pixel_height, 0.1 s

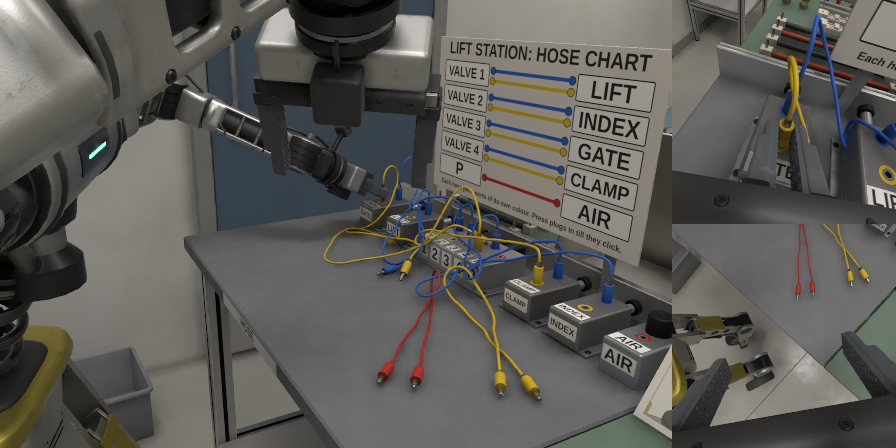R 11 114 471, 4 85 52, 99 5 -16, 100. L 90 356 1218, 74 48 47, 54 0 -84, 12. Base. Camera 431, 0 33 94, 100 0 0

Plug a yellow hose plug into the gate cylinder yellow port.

R350161318500500500500 L378197062498500503488 B500500500
